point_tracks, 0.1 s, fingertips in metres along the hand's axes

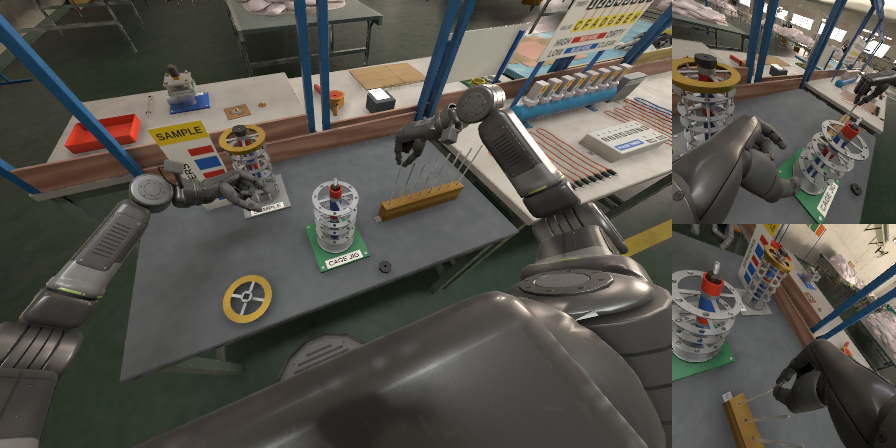R 189 -179 640, -5 54 84, -83 -49 27, 0, tips 15 37 124, 16 53 126, 6 44 67, -10 41 59, -21 41 54. L -196 -66 587, 81 44 40, -15 81 -57, 29, tips 15 -16 125, 15 -76 125, 6 -44 74, -10 -40 66, -21 -39 60. Base. Head -21 54. Camera 685, 0 -57 -82
0: (416.0, 121.7, 0.539)
1: (404.5, 161.9, 0.637)
2: (398.2, 159.0, 0.643)
3 thumb: (0.015, 0.037, 0.124)
4 index: (0.016, 0.053, 0.126)
5 middle: (0.006, 0.044, 0.067)
6 ring: (-0.010, 0.041, 0.059)
7 little: (-0.021, 0.041, 0.054)
10: (213.1, 173.6, 0.538)
11: (256.8, 204.7, 0.573)
12: (263.2, 190.9, 0.600)
13 thumb: (0.015, -0.016, 0.125)
14 index: (0.015, -0.076, 0.125)
15 middle: (0.006, -0.044, 0.074)
16 ring: (-0.010, -0.040, 0.066)
17 little: (-0.021, -0.039, 0.060)
base: (0.000, 0.000, 0.000)
head: (-0.367, 0.949)

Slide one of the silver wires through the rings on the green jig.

0: (419.2, 108.5, 0.512)
1: (406.7, 152.7, 0.610)
2: (400.1, 149.7, 0.616)
3 thumb: (0.016, 0.044, 0.122)
4 index: (0.017, 0.047, 0.124)
5 middle: (0.006, 0.044, 0.066)
10: (213.0, 173.6, 0.538)
11: (256.7, 204.7, 0.573)
12: (263.1, 190.9, 0.600)
16 ring: (-0.010, -0.040, 0.065)
